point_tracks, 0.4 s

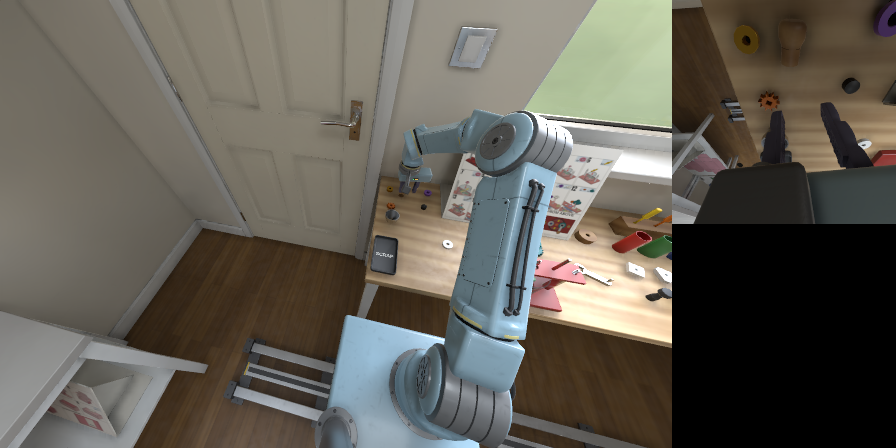R 243 -128 818, 0 59 81, 100 4 -4, 37. Base. Camera 661, 0 -60 -80
0: (410.4, 161.2, 0.721)
1: (393.7, 187.7, 0.819)
2: (409.5, 188.2, 0.817)
base: (0.000, 0.000, 0.000)

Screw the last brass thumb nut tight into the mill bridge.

0: (396.8, 155.6, 0.761)
1: (383.4, 183.8, 0.851)
2: (396.3, 179.7, 0.864)
